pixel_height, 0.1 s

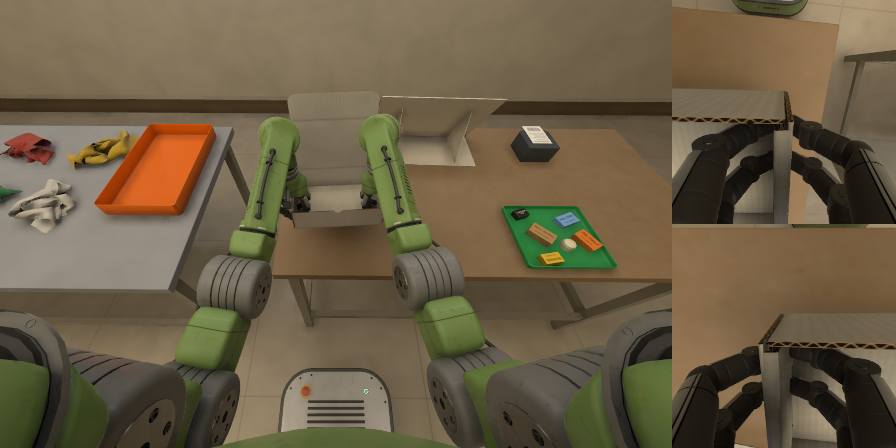R 127 590 470, 13 99 1, -99 13 -6, 3, tips 18 -9 143, 18 10 142, -18 10 142, -18 -9 143. L -120 590 454, 0 100 0, -100 0 -6, 2, tips 19 7 145, 18 -11 146, -18 -11 146, -18 7 146. Base. Head 0 55. Camera 737, 0 82 57, 100 0 0

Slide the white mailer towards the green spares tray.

R378206148500500500497t500522487i499468480m499467478r499534476 L293210147500500500498t500470481i500543469m500541469r500458469 B501497500 E500500
